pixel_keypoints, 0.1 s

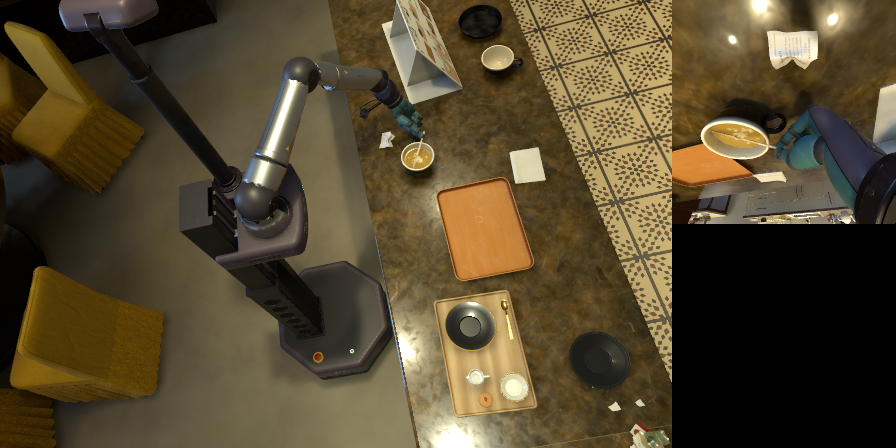R 283 -295 1718, 70 69 -18, 16 9 98, 0, tips 15 38 125, 17 51 125, 6 44 70, -9 40 62, -21 39 56. Base. Camera 1532, -21 -41 -89

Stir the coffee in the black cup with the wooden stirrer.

R557332500583366497583369503t501508498i501492498m500500498r500500498l500500499 B500500500
